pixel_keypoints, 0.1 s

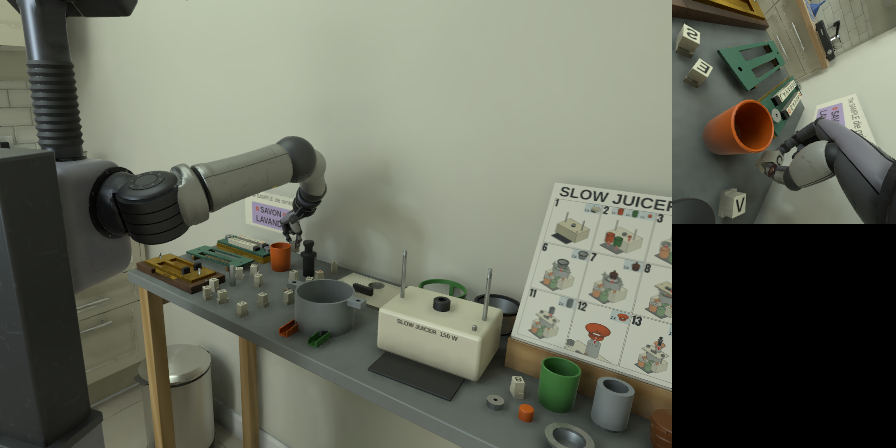R -120 52 1345, 12 90 42, -76 -19 62, 6, tips 13 25 104, 13 50 105, 5 37 57, -8 34 50. Base. Camera 1331, 2 -96 -28

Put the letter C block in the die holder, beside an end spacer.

R441436475450497480445496474t502514496i502487495m500500497r500500499 B500500500
